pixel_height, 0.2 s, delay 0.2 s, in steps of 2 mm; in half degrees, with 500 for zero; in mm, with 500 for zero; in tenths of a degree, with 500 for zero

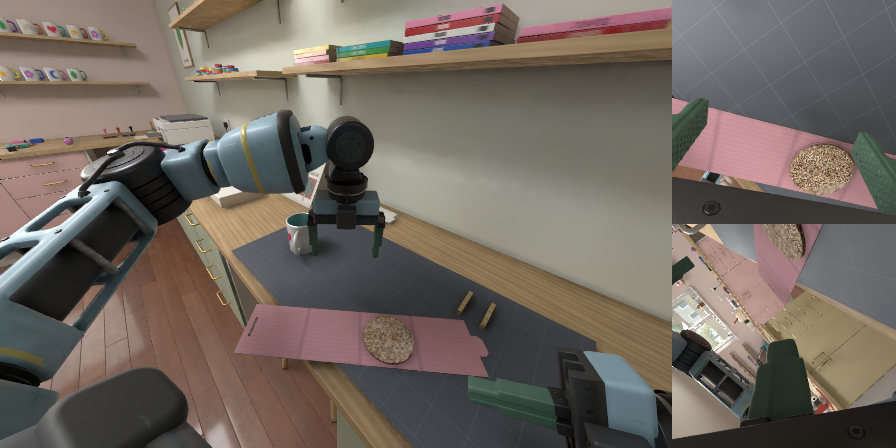R 168 302 120, -84 36 40, 15 87 -47, 0. L 18 281 359, 0 100 0, 100 0 -4, 110. Base. Camera 1263, 0 52 85, 100 0 0

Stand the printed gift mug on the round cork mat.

R480390481 L319224494501488500500 B500500500
